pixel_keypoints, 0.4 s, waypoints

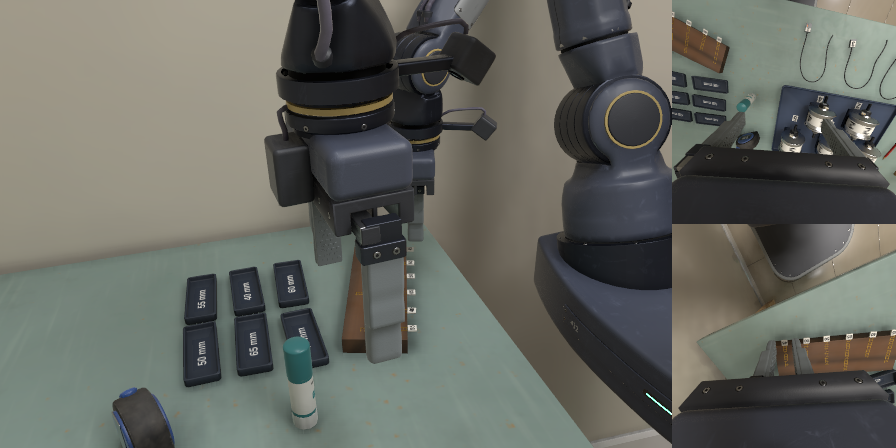R 110 4 797, 7 89 46, -12 46 -88, 22. L 11 44 397, 7 88 46, 29 42 -86, 110. Camera 435, -7 -88 -46

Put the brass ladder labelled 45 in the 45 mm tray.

R578388505578499504578521504 L503342499
